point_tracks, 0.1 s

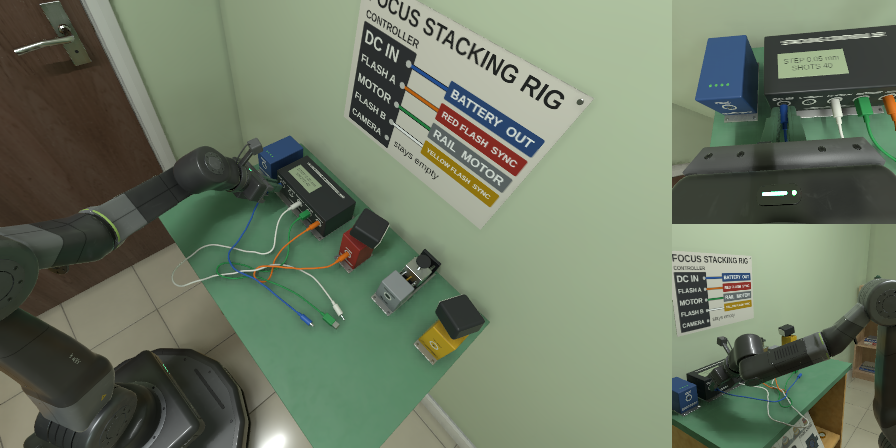R -158 -99 832, 46 3 88, 66 66 -37, 11. Base. Camera 701, 10 -56 -82
0: (239.8, 177.1, 0.725)
1: (270.2, 180.9, 0.837)
2: (277.1, 188.1, 0.826)
base: (0.000, 0.000, 0.000)

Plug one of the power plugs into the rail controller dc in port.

0: (243.3, 175.9, 0.730)
1: (274.5, 180.6, 0.839)
2: (279.1, 185.3, 0.832)
